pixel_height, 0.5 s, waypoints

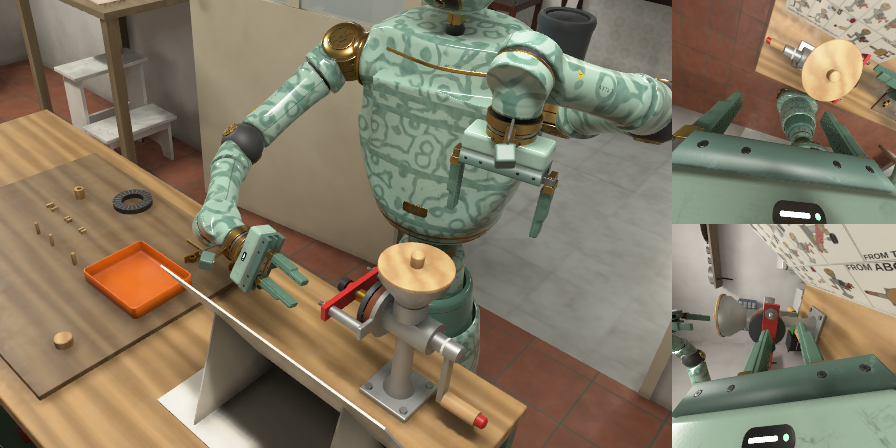R -38 731 847, 72 16 -68, -37 91 -19, 36. L 241 500 757, 0 100 0, -85 0 52, 110. Base. Camera 879, 3 57 82, 100 -4 0

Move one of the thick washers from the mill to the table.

R321303159485497489500 L493212379 B500500500
